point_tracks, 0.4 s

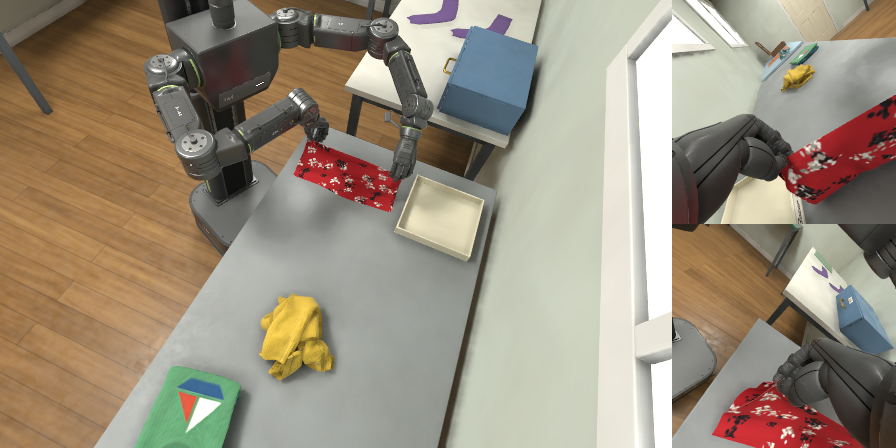R -80 -269 1202, -17 61 77, 52 -61 60, 0, tips 11 41 101, 19 46 105, 3 49 106, -11 44 103, -24 44 92. L 176 -149 1157, -13 67 73, 22 -70 68, 0, tips 9 -45 99, 19 -43 104, 5 -51 108, -10 -40 102, -23 -42 92. Base. Camera 1797, 10 -53 -84
0: (314.4, 104.8, 1.110)
1: (307.7, 138.9, 1.196)
2: (311.3, 135.8, 1.208)
3: (0.011, 0.041, 0.101)
4: (0.019, 0.046, 0.105)
5: (0.003, 0.049, 0.106)
6: (-0.011, 0.044, 0.103)
7: (-0.024, 0.044, 0.092)
10: (403.7, 141.3, 1.069)
11: (393.5, 171.9, 1.164)
12: (392.7, 175.9, 1.150)
13: (0.009, -0.045, 0.099)
14: (0.019, -0.043, 0.104)
15: (0.005, -0.051, 0.108)
16: (-0.010, -0.040, 0.102)
17: (-0.023, -0.042, 0.092)
base: (0.000, 0.000, 0.000)

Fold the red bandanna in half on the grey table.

0: (320.1, 105.3, 1.161)
1: (312.5, 139.0, 1.242)
2: (315.7, 136.3, 1.255)
3: (0.017, 0.065, 0.086)
4: (0.016, 0.030, 0.097)
5: (0.004, 0.038, 0.100)
6: (-0.010, 0.042, 0.102)
7: (-0.023, 0.043, 0.092)
10: (405.7, 140.2, 1.121)
11: (395.2, 171.1, 1.210)
12: (394.5, 174.7, 1.196)
13: (0.017, -0.065, 0.087)
14: (0.016, -0.028, 0.096)
15: (0.004, -0.035, 0.100)
